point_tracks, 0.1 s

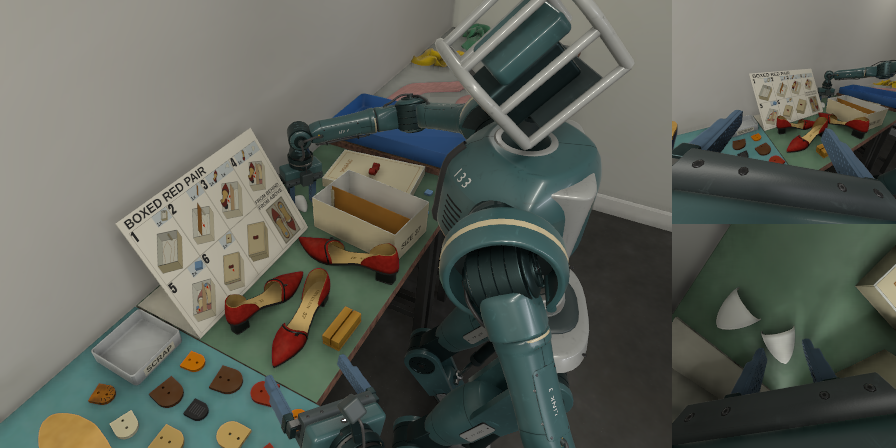R -97 -68 1491, 0 78 63, 88 -30 38, 51. L -40 222 766, -48 -50 73, 87 -12 48, 110. Base. Camera 924, -3 -77 -64
0: (299.7, 163.5, 1.416)
1: (290.1, 202.7, 1.477)
2: (312.3, 195.7, 1.504)
10: (348.4, 438.8, 0.679)
11: (345.9, 362.6, 0.797)
12: (267.1, 386.0, 0.734)
base: (0.000, 0.000, 0.000)

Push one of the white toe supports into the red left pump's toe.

0: (296.6, 160.0, 1.419)
1: (288.7, 200.4, 1.477)
2: (311.2, 193.3, 1.502)
10: (348.5, 438.9, 0.678)
11: (346.0, 362.7, 0.797)
12: (267.2, 386.0, 0.734)
